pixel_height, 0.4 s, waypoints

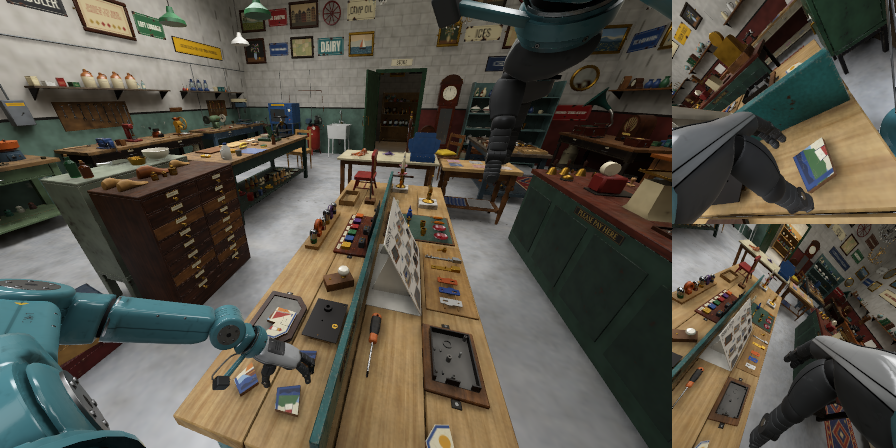R 209 75 313, 0 100 0, 55 0 84, 96, tips 15 -12 123, 21 106 124, 4 106 125. L -119 609 332, 0 100 1, -99 0 -14, 83, tips 15 2 125, 21 -96 126, 4 -95 125. Base. Camera 663, 0 47 88, 100 0 0

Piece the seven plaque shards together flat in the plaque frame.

L288391023500500500489t500494500i500504500m500508500
